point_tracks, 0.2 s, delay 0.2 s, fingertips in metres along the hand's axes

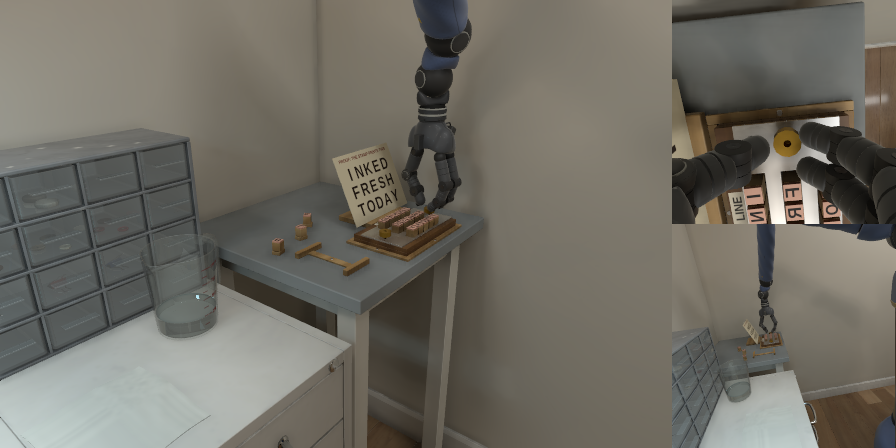R 209 -56 1109, 3 93 36, 66 25 -70, 22, tips 0 -23 176, 15 21 178, -15 22 178. Base. Camera 409, -1 -93 -36
0: (429.8, 145.7, 1.066)
1: (420.2, 196.1, 1.124)
2: (435.0, 200.2, 1.094)
3 thumb: (0.000, -0.023, 0.176)
4 index: (0.015, 0.021, 0.178)
5 middle: (-0.015, 0.022, 0.178)
base: (0.000, 0.000, 0.000)

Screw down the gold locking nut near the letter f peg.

0: (430.0, 145.8, 1.064)
1: (417.9, 198.4, 1.108)
2: (436.5, 198.1, 1.107)
3 thumb: (0.000, -0.022, 0.176)
